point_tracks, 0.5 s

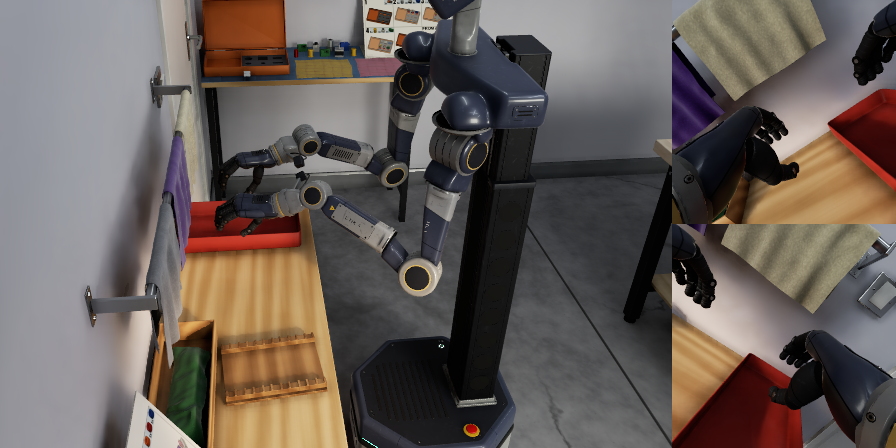R -273 -91 1813, -51 82 27, -82 -36 -45, 46, tips 15 16 124, 21 77 125, 4 77 125, -12 78 122, -27 80 110. L -253 6 1662, -54 65 53, 84 45 30, 46, tips 15 -16 124, 21 -78 125, 4 -77 125, -13 -78 121, -28 -80 109. Base. Camera 1057, 1 -84 -54
0: (254.6, 151.4, 1.780)
1: (244.3, 193.8, 1.828)
2: (222.6, 184.5, 1.798)
3: (0.015, 0.016, 0.124)
4: (0.021, 0.077, 0.125)
5: (0.004, 0.077, 0.125)
6: (-0.012, 0.078, 0.122)
7: (-0.027, 0.080, 0.110)
10: (255.7, 192.5, 1.598)
11: (244.2, 231.3, 1.672)
12: (220.4, 219.2, 1.652)
13: (0.015, -0.016, 0.124)
14: (0.021, -0.078, 0.125)
15: (0.004, -0.077, 0.125)
16: (-0.013, -0.078, 0.121)
17: (-0.028, -0.080, 0.109)
base: (0.000, 0.000, 0.000)

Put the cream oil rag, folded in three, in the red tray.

0: (257.5, 150.6, 1.772)
1: (243.0, 191.7, 1.821)
2: (221.3, 180.0, 1.787)
3: (0.015, 0.014, 0.124)
4: (0.021, 0.079, 0.125)
5: (0.004, 0.079, 0.125)
6: (-0.012, 0.080, 0.122)
7: (-0.027, 0.082, 0.110)
10: (258.9, 190.0, 1.596)
11: (242.5, 229.1, 1.664)
12: (218.9, 213.9, 1.641)
13: (0.015, -0.014, 0.124)
14: (0.021, -0.079, 0.125)
15: (0.004, -0.079, 0.125)
16: (-0.013, -0.080, 0.121)
17: (-0.028, -0.082, 0.109)
